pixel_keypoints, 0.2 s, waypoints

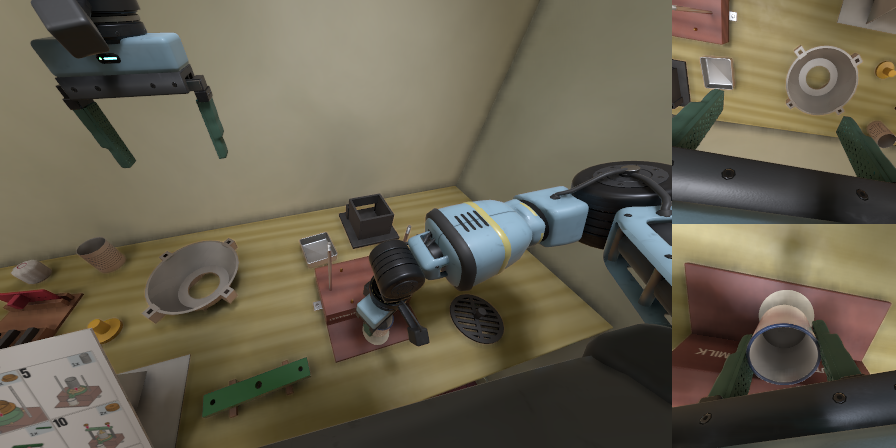R 96 217 504, 1 70 71, -78 46 -44, 54. L -220 -98 303, 0 71 71, -98 15 -15, 110. Base. Head -12 45. Camera 569, 0 -71 -71

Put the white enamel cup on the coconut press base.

R547614537550636527529664535 L276220500 B500500500 E501500
